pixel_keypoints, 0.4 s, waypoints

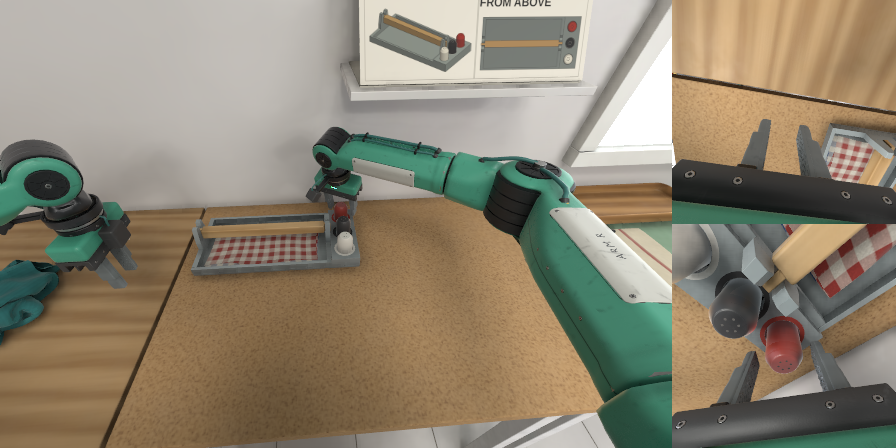R 17 -48 785, 11 56 82, -90 -29 32, 58. L -384 88 507, 0 74 67, -7 -67 74, 30. Base. Head -5 42. Camera 558, 0 -74 -67

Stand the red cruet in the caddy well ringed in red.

R494419407514476417488464420 L248499500 B500500500 E499500
